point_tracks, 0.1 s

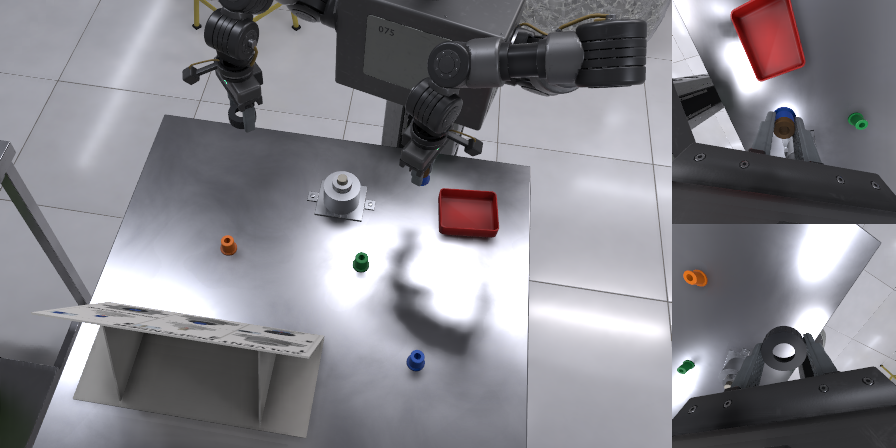R -186 -217 1388, -2 54 84, -50 -73 46, 53. L 168 -99 1361, 1 49 87, -59 71 -39, 25. Camera 1218, 2 -54 -84
0: (235.7, 70.3, 1.287)
1: (249.6, 126.4, 1.371)
2: (233.5, 102.0, 1.405)
10: (427.4, 135.6, 1.257)
11: (414.7, 180.2, 1.352)
12: (427.0, 164.6, 1.370)

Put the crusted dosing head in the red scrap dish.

0: (235.9, 70.1, 1.287)
1: (248.5, 124.3, 1.374)
2: (234.9, 103.8, 1.402)
10: (456.2, 144.2, 1.259)
11: (445.2, 185.6, 1.358)
12: (452.8, 172.5, 1.372)
